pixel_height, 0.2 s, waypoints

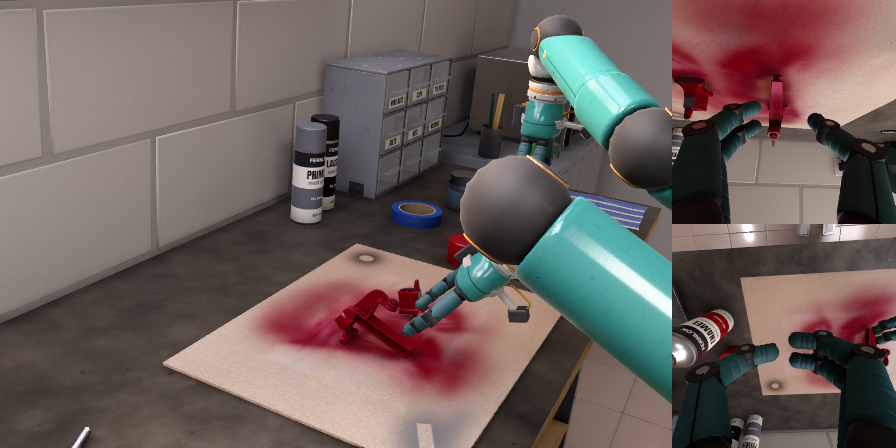R 332 342 1112, 0 100 0, -50 0 -87, 9, tips 0 -14 129, 12 12 131, -12 12 131. L 154 476 926, -59 75 30, -44 1 -90, 50, tips 0 34 146, 12 -32 147, -12 -32 147. Camera 557, 3 35 94, 100 -7 0

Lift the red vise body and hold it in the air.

R530192215500500500501t500500500i500500500m500500500 L418321073499502501500t500500500i500500500m500500500
